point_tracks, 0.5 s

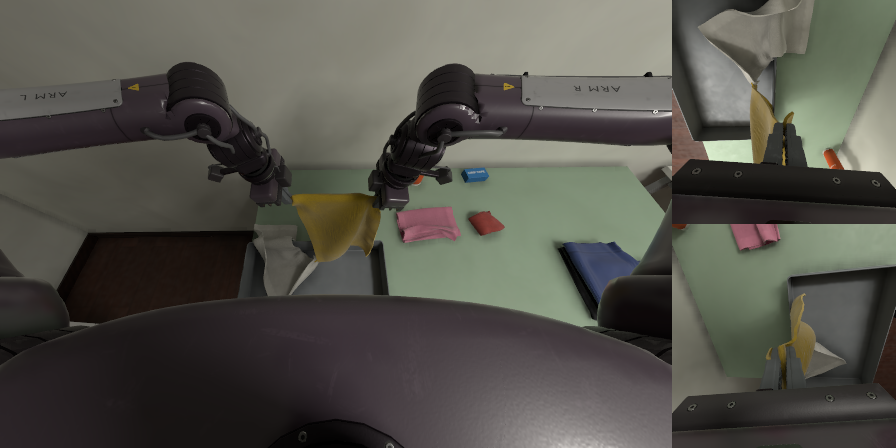R 102 -55 551, -13 33 94, 0 94 -33, 5. L -122 -64 555, 20 33 92, 0 -94 33, 3. Base. Head 0 62. Camera 851, 0 -47 -88
0: (395.1, 174.7, 0.439)
1: (376.0, 195.8, 0.555)
2: (376.7, 205.2, 0.547)
10: (261.5, 170.8, 0.444)
11: (286.1, 192.9, 0.559)
12: (285.5, 201.3, 0.551)
base: (0.000, 0.000, 0.000)
head: (0.001, 1.082)

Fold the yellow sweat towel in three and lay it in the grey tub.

0: (396.5, 165.7, 0.433)
1: (376.6, 188.6, 0.549)
2: (377.1, 196.3, 0.543)
10: (260.7, 159.8, 0.441)
11: (286.0, 183.7, 0.555)
12: (285.5, 191.0, 0.549)
